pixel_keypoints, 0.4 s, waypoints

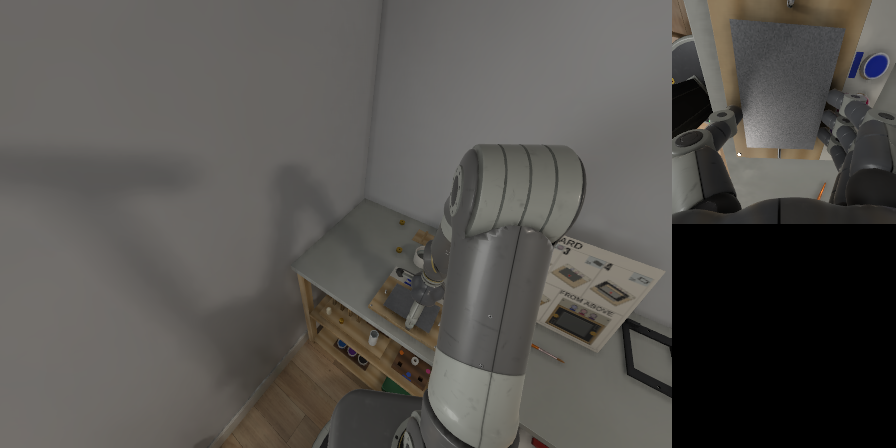R 280 286 819, 1 72 69, 59 -56 58, 109, tips 0 -69 175, 30 64 178, 0 63 178, -30 63 178. Base. Camera 808, 0 -73 -68

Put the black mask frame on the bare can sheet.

R591589480573644476589596488t500494500i500508500m500509500r500510500 B500500500
